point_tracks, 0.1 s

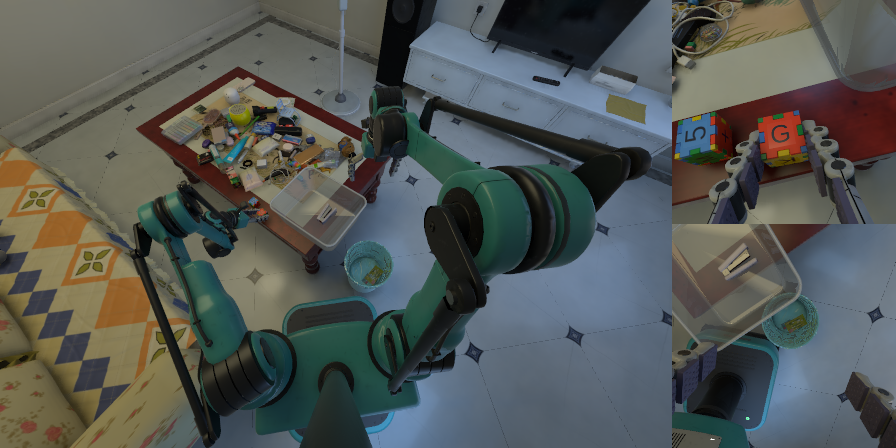R 115 -153 772, 0 47 88, 99 -12 7, 116. L -348 -43 1112, 45 -14 88, 77 57 -30, 35. Camera 988, 0 -47 -88
0: (376.3, 147.5, 0.666)
1: (349.8, 177.8, 0.767)
2: (391.3, 173.1, 0.776)
10: (239.1, 216.8, 1.006)
11: (264.0, 217.0, 1.103)
12: (255.9, 210.3, 1.120)

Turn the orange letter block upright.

10: (238.8, 216.5, 1.003)
11: (263.1, 216.1, 1.102)
12: (256.4, 210.6, 1.116)
